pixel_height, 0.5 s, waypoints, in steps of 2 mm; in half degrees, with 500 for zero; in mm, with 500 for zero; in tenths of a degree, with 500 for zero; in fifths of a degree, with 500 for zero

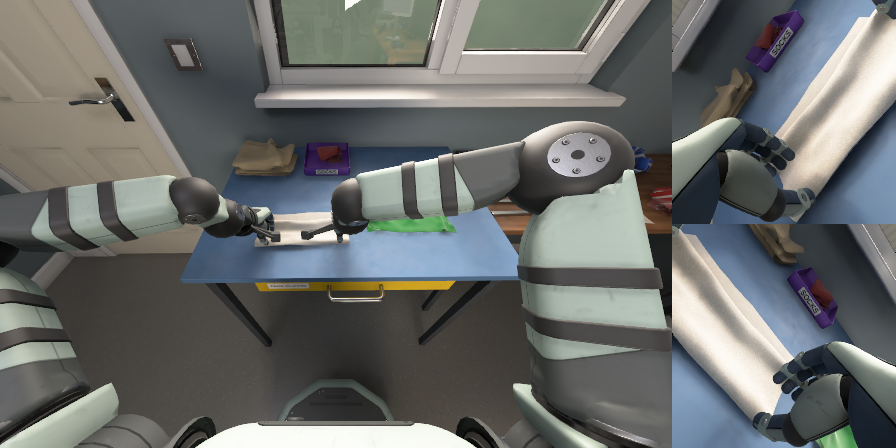R 8 464 376, 0 100 3, -6 -3 100, 32, tips 13 17 104, 18 62 106, 3 62 105, -11 62 103. L -180 466 370, 1 100 3, -6 3 -100, 32, tips 13 -17 105, 17 -61 106, 3 -61 105, -11 -62 102. Base. Head 0 49. Camera 1328, 0 75 66, 100 0 0

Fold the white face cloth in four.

R338239418496500500501t500500500i500499500m500500500r500500500 L269241417496501500499t500500500i500501500m500499500r500500500 B500500500
